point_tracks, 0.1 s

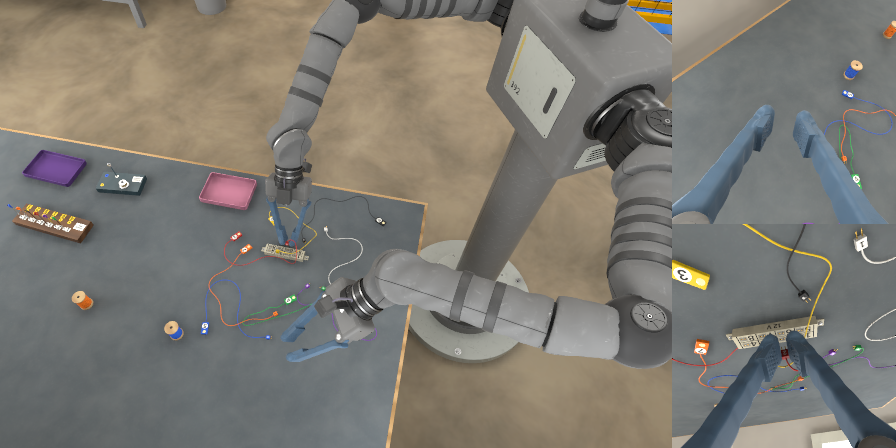R -116 36 1137, -6 87 48, 98 15 -15, 7. L -77 222 848, -72 56 42, -31 -79 52, 22. Camera 1016, -2 -55 -84
0: (287.7, 193.4, 1.079)
1: (282.1, 236.9, 1.139)
2: (292.8, 238.5, 1.135)
10: (340.4, 313.2, 0.799)
11: (289.7, 334.0, 0.859)
12: (295.9, 355.3, 0.838)

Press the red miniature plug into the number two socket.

0: (283.1, 193.8, 1.086)
1: (282.1, 237.8, 1.146)
2: (292.8, 238.5, 1.140)
10: (340.2, 313.2, 0.799)
11: (289.7, 333.9, 0.859)
12: (295.8, 355.2, 0.838)
